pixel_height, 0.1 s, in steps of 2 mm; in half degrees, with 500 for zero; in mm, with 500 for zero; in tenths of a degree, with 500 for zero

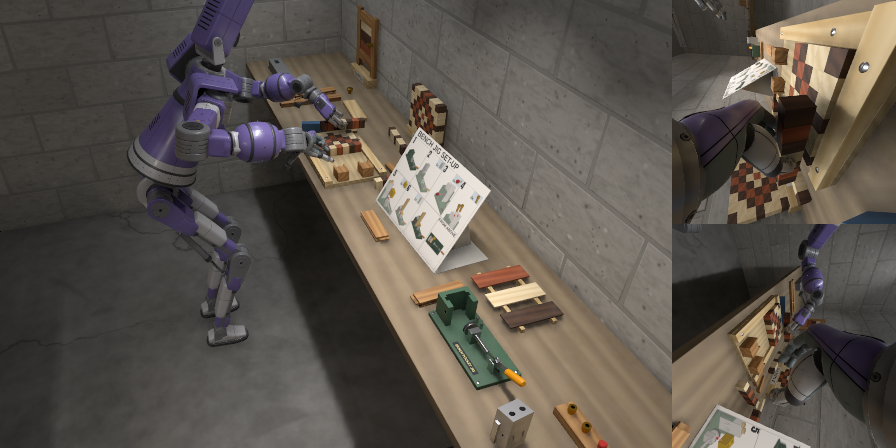R -26 941 1660, 74 62 26, -34 0 94, 44, tips 15 17 125, 24 76 125, 6 76 125, -10 40 66. L 28 1051 2116, 75 63 18, -24 0 97, 21, tips 15 -28 124, 24 -64 125, 6 -64 126, -10 -43 56. Base. Camera 1966, 0 59 81, 100 0 0

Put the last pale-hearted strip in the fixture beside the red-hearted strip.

R326154513500500500501t500500500i500499500m500500500r500500499 L342128458500497500485t500486496i499506498m500507497r500500500 B500500500
